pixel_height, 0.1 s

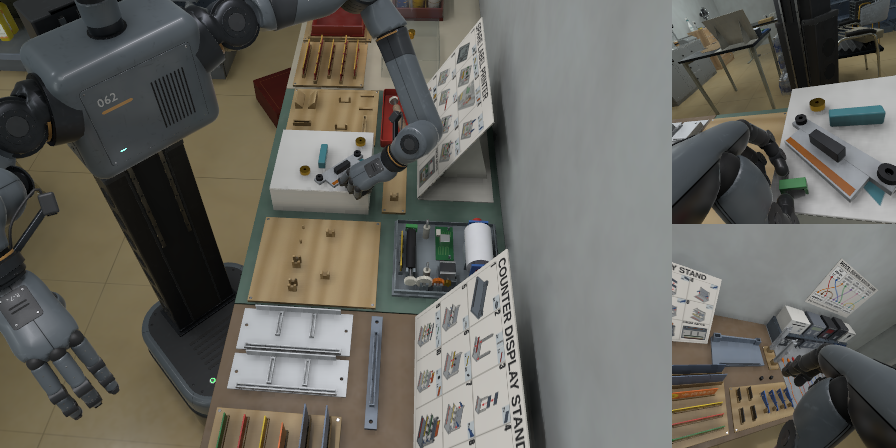R -348 649 331, 0 100 0, 65 0 -76, 96, tips 17 -13 122, 29 106 123, 6 107 125, -18 107 121. L 12 1037 974, -9 94 34, 93 -4 37, 9, tips 17 -28 108, 25 -63 109, 6 -44 75, -13 -40 67. Base. Camera 1125, -4 77 64, 100 5 0

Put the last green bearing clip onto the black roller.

R079357476 L360184088500500500494t500496500i500505500m500500500r500500500 B500500500
